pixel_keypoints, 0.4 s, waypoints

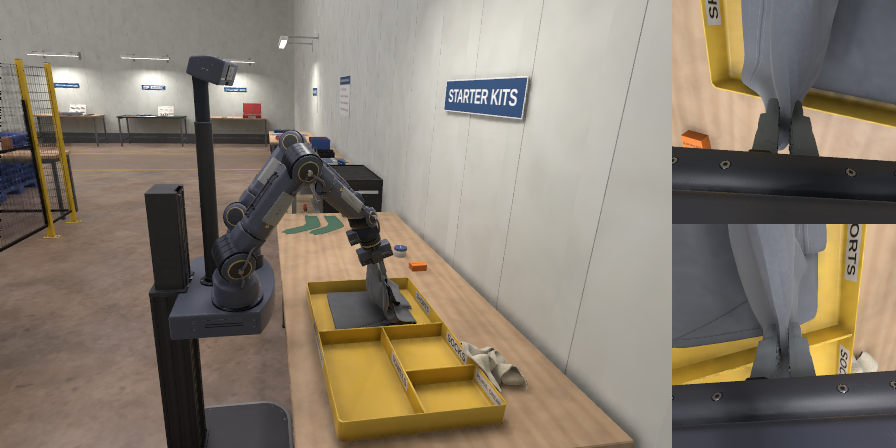R 157 180 1418, 31 89 33, 94 -34 4, 8. L 128 122 1595, 31 89 33, -94 34 -4, 8. Base. Camera 1594, 2 -95 -30

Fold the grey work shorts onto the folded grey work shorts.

R528541502536587502541585502 L517514502525556502529553502 B500500500
